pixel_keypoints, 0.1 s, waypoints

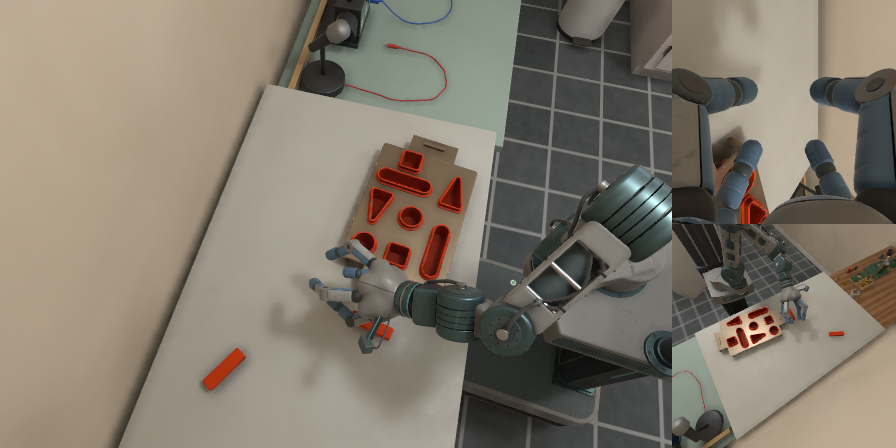R -4 102 885, -73 -12 68, -1 -98 -19, 68, tips 0 -44 157, 43 0 157, 0 43 157, -44 0 158. Base. Camera 961, 1 -42 -91

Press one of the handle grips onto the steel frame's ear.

R529611492479638482470577483t500500500i500500500m500500500r500500500 B501500500
